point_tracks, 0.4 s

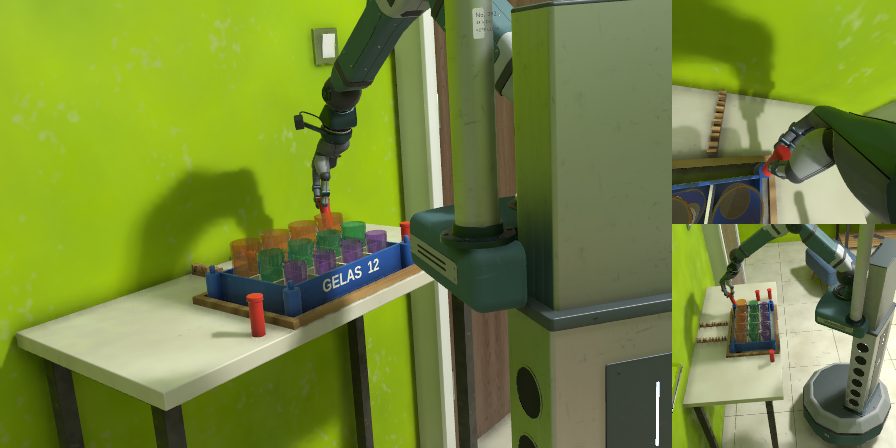R -28 -48 1532, -1 100 -7, -20 7 98, 15, tips 15 30 124, 21 60 126, 4 61 125. Base. Camera 411, -8 -97 -22
0: (322.3, 144.0, 1.540)
1: (323.1, 199.5, 1.515)
2: (320.1, 201.1, 1.549)
3: (0.015, 0.030, 0.124)
4: (0.021, 0.060, 0.126)
5: (0.004, 0.061, 0.125)
base: (0.000, 0.000, 0.000)

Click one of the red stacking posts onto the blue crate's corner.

0: (330.0, 145.0, 1.516)
1: (325.1, 202.4, 1.515)
2: (323.1, 201.8, 1.535)
3: (0.016, 0.040, 0.122)
4: (0.021, 0.052, 0.123)
5: (0.004, 0.058, 0.124)
